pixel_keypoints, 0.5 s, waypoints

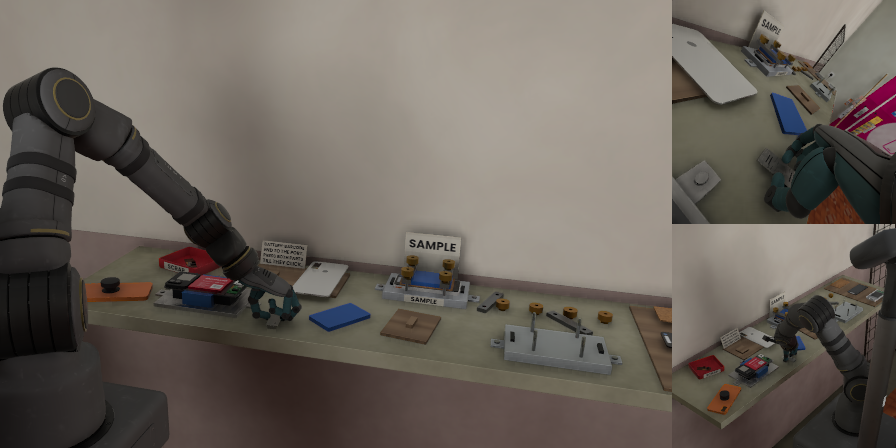R -107 172 1138, -1 91 42, 99 7 -12, 8, tips 14 24 90, 15 53 91, 6 37 55. Base. Camera 512, 2 -95 -30

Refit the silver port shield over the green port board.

R434517493430608494443610494t500502499i500497499m500500501 B500500500
